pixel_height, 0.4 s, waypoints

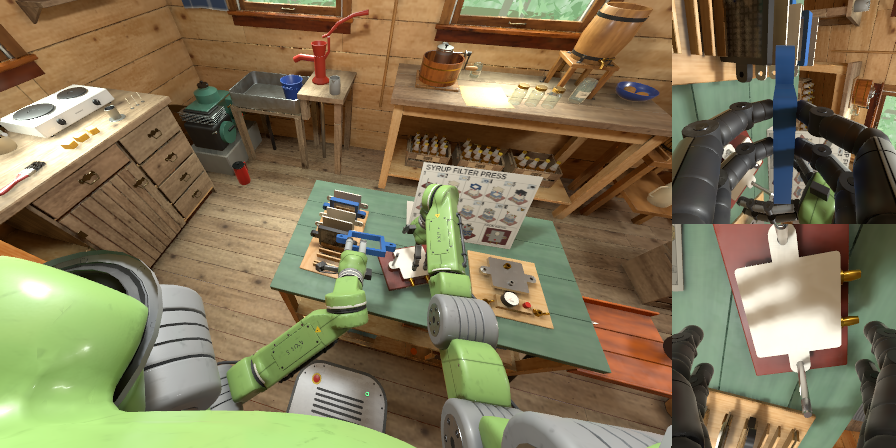R 276 698 414, 1 100 1, 5 1 -100, 126, tips 18 -74 147, 18 74 147, -18 73 147, -18 -73 147. L 57 593 347, 14 53 84, 12 -85 52, 11, tips 18 14 145, 18 -13 145, -18 -13 145, -18 14 146. Base. Camera 829, 0 80 60, 100 0 0

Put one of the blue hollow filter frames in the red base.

R403238178498515501500t500501500i500500501m500500500r500500501 L362247192553497488489t500468479i500545466m500545467r500454466 B500500500
